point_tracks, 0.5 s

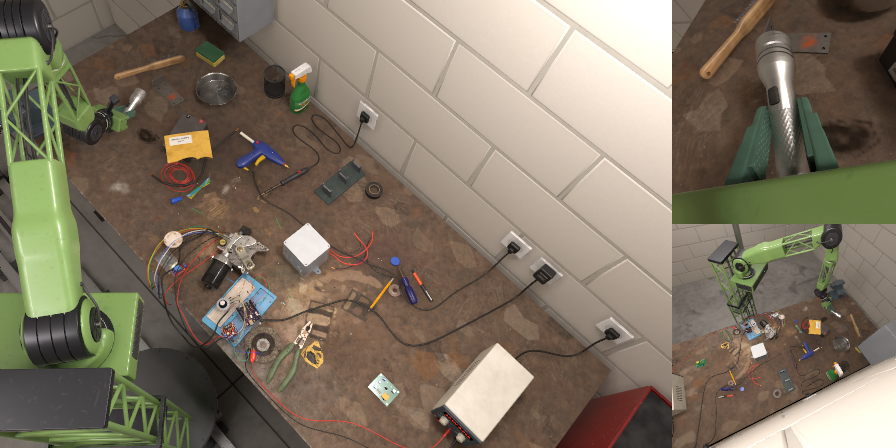R -718 -394 1873, 25 -40 88, 92 39 -8, 29. Base. Camera 1675, 10 -42 -90
0: (106.9, 117.5, 1.768)
1: (121.9, 106.9, 1.875)
2: (134.5, 112.2, 1.872)
base: (0.000, 0.000, 0.000)

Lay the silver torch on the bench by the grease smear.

0: (110.9, 127.9, 1.823)
1: (125.9, 117.2, 1.930)
2: (136.2, 121.4, 1.927)
